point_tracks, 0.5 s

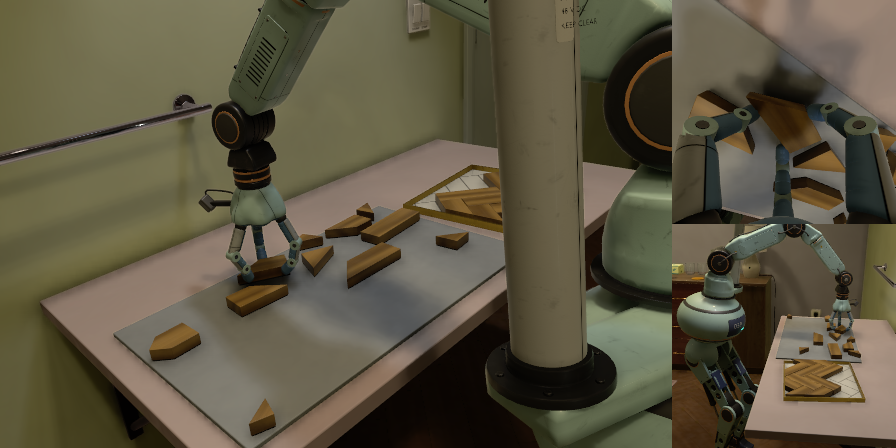R -120 71 963, 9 91 40, 68 -35 64, 58, tips 0 -39 146, 34 18 147, -31 16 146. Base. Camera 478, -9 -91 -40
0: (255.3, 199.5, 0.915)
1: (247.8, 273.3, 0.938)
2: (282.5, 255.2, 0.988)
3: (0.000, -0.039, 0.146)
4: (0.034, 0.018, 0.147)
5: (-0.031, 0.016, 0.146)
base: (0.000, 0.000, 0.000)

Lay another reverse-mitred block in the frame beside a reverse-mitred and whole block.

0: (278.6, 172.7, 0.932)
1: (276.4, 244.9, 0.957)
2: (298.5, 230.5, 1.003)
3: (0.000, -0.033, 0.145)
4: (0.022, 0.013, 0.144)
5: (-0.022, 0.014, 0.144)
